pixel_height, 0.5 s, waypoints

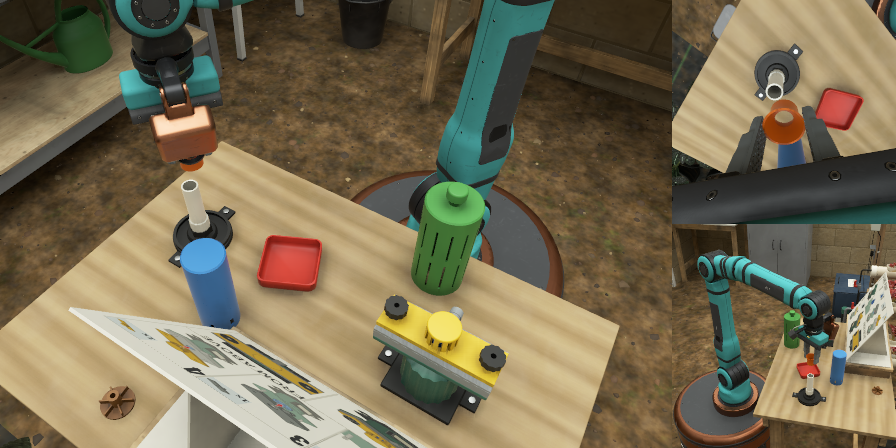R -197 499 561, 1 100 -1, 94 -1 35, 39. Camera 695, 1 76 65, 100 -1 0

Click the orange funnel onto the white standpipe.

R183166156500499501489
